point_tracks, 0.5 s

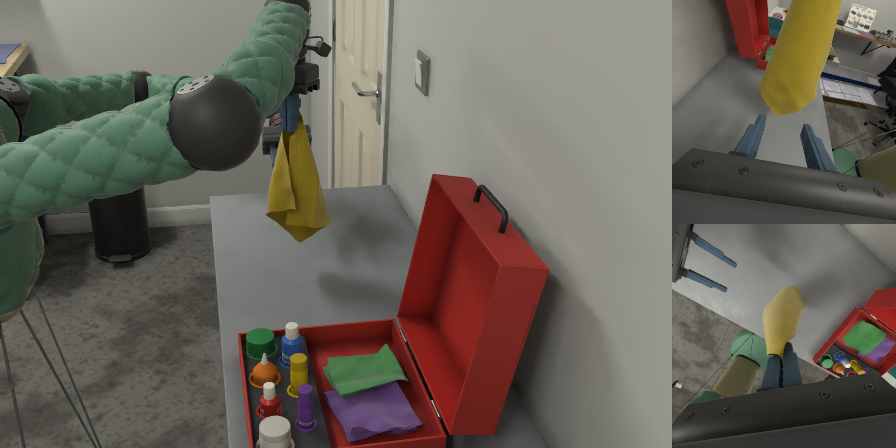R -89 -192 1461, -1 89 45, 82 26 -51, 2. L -100 -116 1689, 15 81 -57, -98 7 -16, 49. Base. Camera 831, 1 -90 -45
0: (287.5, 61.5, 1.407)
1: (284.3, 122.1, 1.466)
2: (293.2, 124.3, 1.455)
10: (284.1, 130.9, 1.758)
11: (274.6, 171.7, 1.684)
12: (305.4, 169.8, 1.695)
base: (0.000, 0.000, 0.000)

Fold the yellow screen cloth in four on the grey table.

0: (290.1, 60.7, 1.411)
1: (287.6, 121.0, 1.471)
2: (294.6, 123.5, 1.458)
10: (278.0, 131.0, 1.749)
11: (273.2, 172.4, 1.675)
12: (303.6, 169.4, 1.692)
